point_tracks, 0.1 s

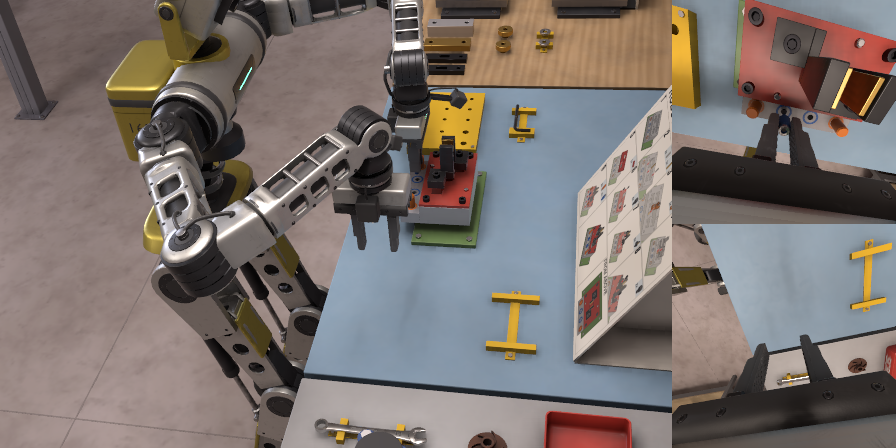R 65 27 1404, 12 75 65, 97 5 -24, 40. L 152 -118 1714, 12 75 65, -21 66 -72, 15. Base. Camera 2017, -12 -75 -65
0: (369.6, 180.1, 1.327)
1: (358.2, 239.4, 1.412)
2: (396.2, 241.4, 1.397)
10: (411.2, 108.5, 1.636)
11: (413.8, 166.6, 1.702)
12: (416.4, 155.5, 1.727)
base: (0.000, 0.000, 0.000)

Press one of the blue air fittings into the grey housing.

0: (369.5, 180.2, 1.327)
1: (358.1, 239.4, 1.412)
2: (396.1, 241.5, 1.397)
10: (411.4, 112.1, 1.641)
11: (414.6, 167.6, 1.712)
12: (416.1, 161.1, 1.727)
base: (0.000, 0.000, -0.001)
